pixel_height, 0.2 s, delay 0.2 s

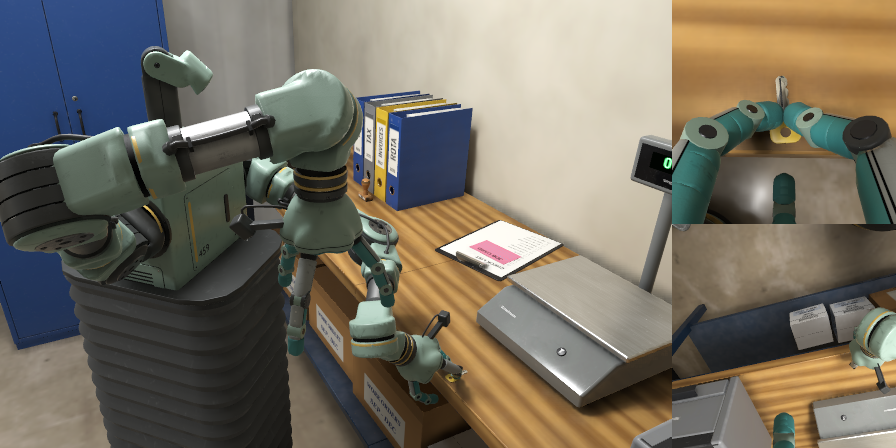R -19 373 551, 0 100 0, 35 0 94, 142, tips 0 -82 147, 71 41 147, -71 41 147. L 222 724 823, 69 65 33, 67 -38 -64, 36, tips 0 8 147, 8 -4 147, -53 -30 146. Camera 737, 0 43 90, 100 1 0

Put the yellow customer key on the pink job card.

R322303364 L449375007501500498499t500500500i499500500m500500501
